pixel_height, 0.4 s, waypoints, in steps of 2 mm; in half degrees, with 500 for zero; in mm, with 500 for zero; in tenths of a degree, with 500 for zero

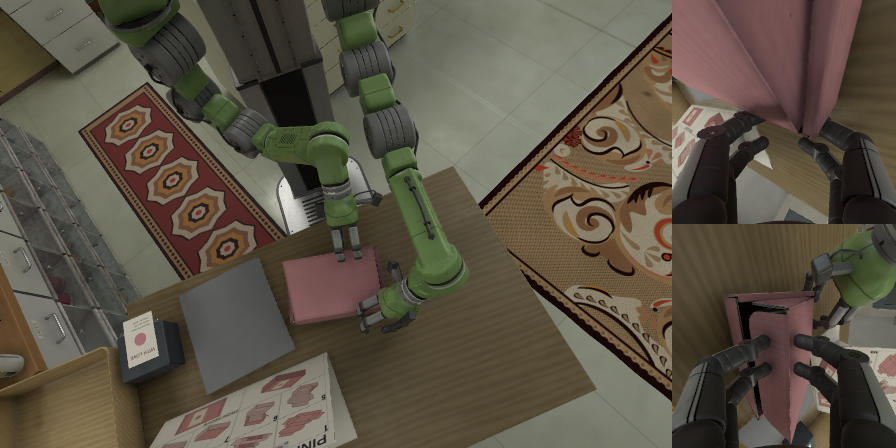R -70 759 236, 8 79 -61, 11 -61 -78, 24, tips 18 -22 144, 18 18 143, -18 18 143, -18 -23 144. L -21 839 88, -52 80 -29, 83 56 6, 36, tips 19 26 147, 18 -26 147, -18 -26 147, -18 26 147. Base. Camera 1771, -12 92 37, 99 13 0

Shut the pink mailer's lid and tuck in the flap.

R349254503494499499503t500498500i500502500m500502500r500498500 L373321466500500500501t500499500i500500499m500500500r500500500
